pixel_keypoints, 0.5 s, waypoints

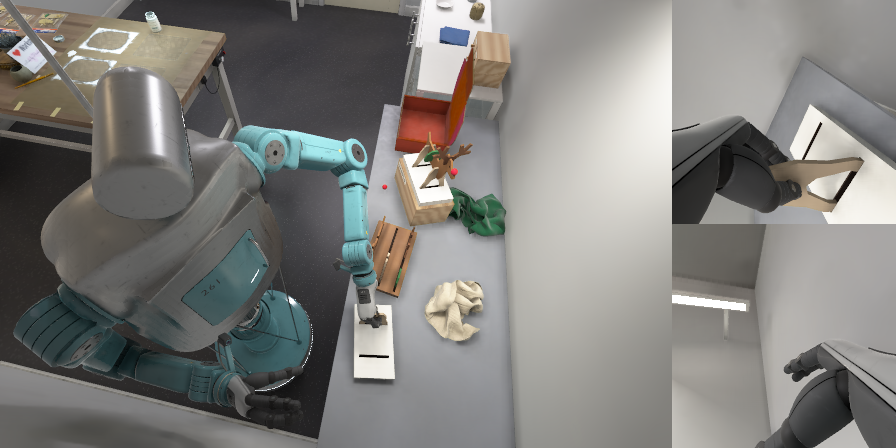R -73 299 612, 99 -15 5, 7 11 -99, 96, tips 15 -12 123, 21 106 124, 4 106 125. L 117 274 995, 42 54 72, 9 -82 56, 1, tips 15 -39 124, 20 -54 126, 4 -55 126. Base. Camera 1108, 1 -50 -86

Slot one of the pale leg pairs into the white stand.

R393759500 L522615513537634509537640514t504483494i500511496m500506497 B500500500
